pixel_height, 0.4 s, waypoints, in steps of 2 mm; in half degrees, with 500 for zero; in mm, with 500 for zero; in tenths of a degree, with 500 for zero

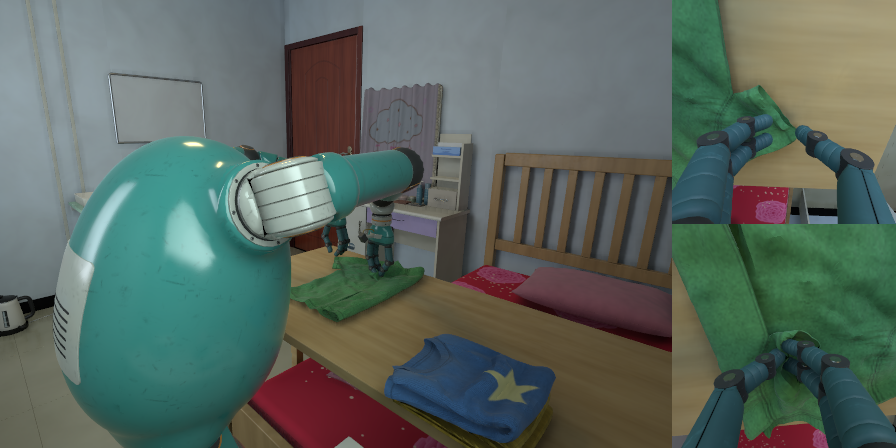R 136 412 1072, 0 100 0, -63 0 78, 0, tips 0 -7 147, 12 5 148, -12 5 148. L -2 402 1244, 0 100 0, -70 0 71, 24, tips 0 21 145, 12 -21 147, -12 -20 147. Base. Camera 1273, 0 24 97, 100 -1 0

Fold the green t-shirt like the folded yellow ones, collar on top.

R376269432500500500501t500517492i500487494m500486494 L334249435500500500499t500500500i500500500m500500499 B500500500
